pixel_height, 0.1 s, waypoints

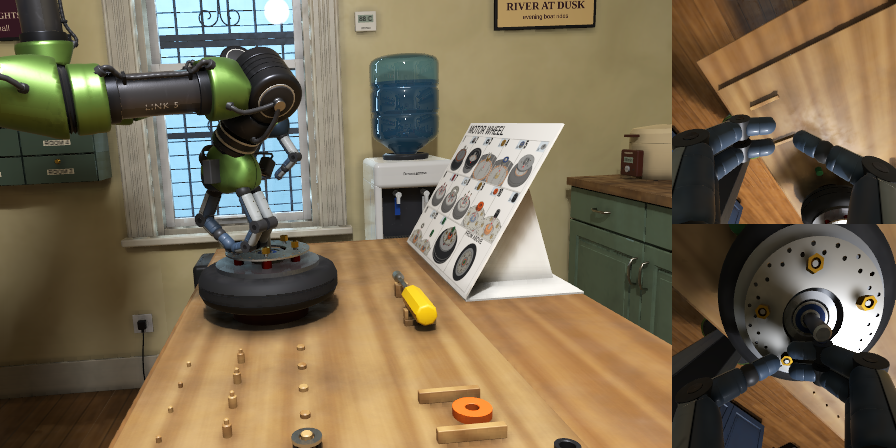R -148 176 768, 0 100 0, 86 0 -50, 7, tips 0 -12 130, 12 12 131, -12 11 131. L -138 115 1154, 0 100 0, 91 0 -41, 16, tips 0 17 129, 12 -16 131, -12 -15 131. Base. Camera 284, -1 18 98, 100 4 0

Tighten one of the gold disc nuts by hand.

R235253105500501500493t500501500i500493500m500493500 L271179169500502500501t500500500i500500500m500500500 B500500500
